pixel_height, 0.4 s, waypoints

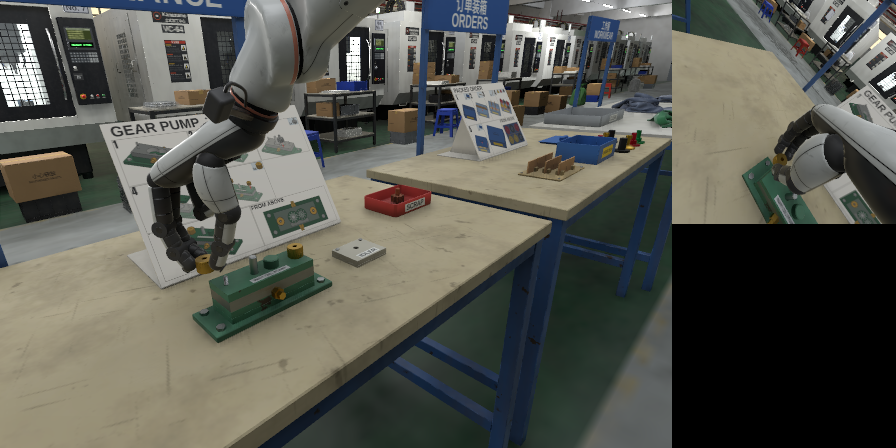R -183 225 475, 0 100 0, -94 0 33, 16, tips 22 50 176, 34 87 178, 9 87 177, -14 60 80, -31 60 72. Camera 336, -1 36 93, 100 4 0

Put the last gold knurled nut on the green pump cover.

R221256101499493499485t501515495i499493498m500493497r500500500l501499500
